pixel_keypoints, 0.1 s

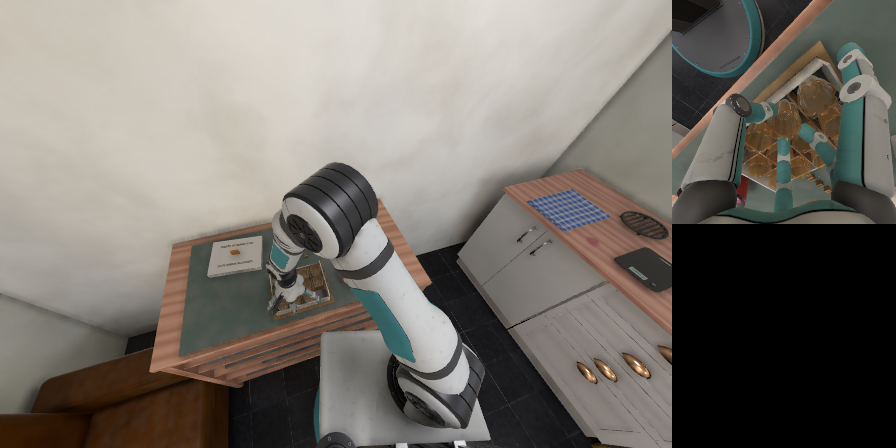R -157 278 841, 0 64 77, -21 -75 62, 36, tips 0 -25 145, 90 -30 145, 15 21 146, -16 21 145, -89 -29 146. Base. Camera 899, 0 -64 -77

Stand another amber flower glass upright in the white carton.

R453590510458617515458602503t500514493i499501500m493489494r507490495l500500500 B500500500
